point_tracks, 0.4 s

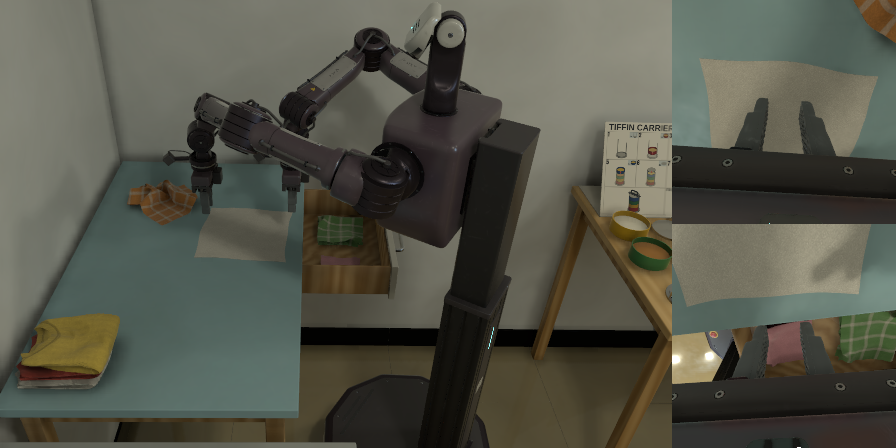R -119 -55 1671, -4 82 57, 1 -57 82, 30. L -347 -50 1653, -4 82 57, 1 -57 82, 30. Base. Camera 1868, 4 -82 -57
0: (291.3, 164.4, 1.602)
1: (290.8, 207.9, 1.650)
2: (292.0, 197.9, 1.691)
10: (202.7, 165.7, 1.585)
11: (208.0, 199.6, 1.674)
12: (204.6, 209.6, 1.633)
base: (0.000, 0.000, 0.000)

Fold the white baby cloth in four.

0: (276.8, 183.1, 1.615)
1: (276.4, 225.8, 1.662)
2: (278.4, 215.5, 1.704)
10: (203.5, 179.6, 1.616)
11: (208.9, 212.2, 1.705)
12: (205.3, 222.3, 1.664)
